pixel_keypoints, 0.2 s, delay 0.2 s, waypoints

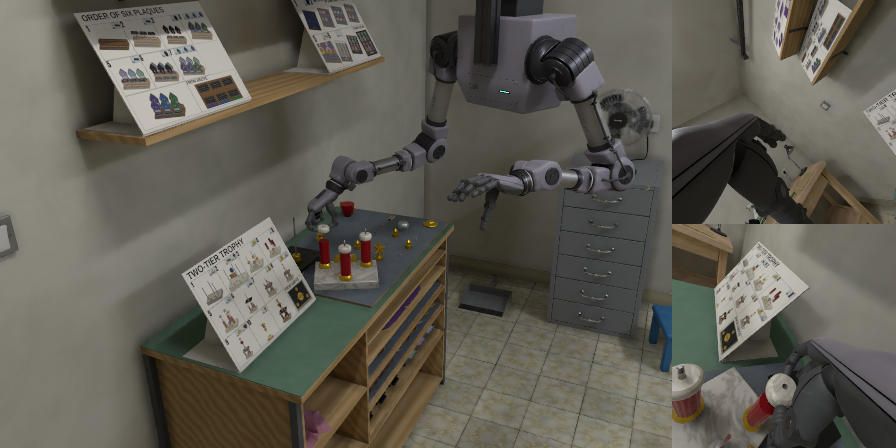R -44 23 2065, 9 96 26, -94 17 -29, 21, tips 15 22 108, 23 71 109, 5 45 63, -12 42 56, -28 40 51. L 316 -29 1471, -59 79 -14, 69 59 43, 96, tips 15 12 123, 26 -105 124, 5 -106 125, -16 -106 122, -40 -102 103. Base. Camera 975, -4 -92 -38

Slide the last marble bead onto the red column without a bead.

R483465504490515503482517505t502509497i499490497m500500500r500500500l500500500 L659421500 B500500500
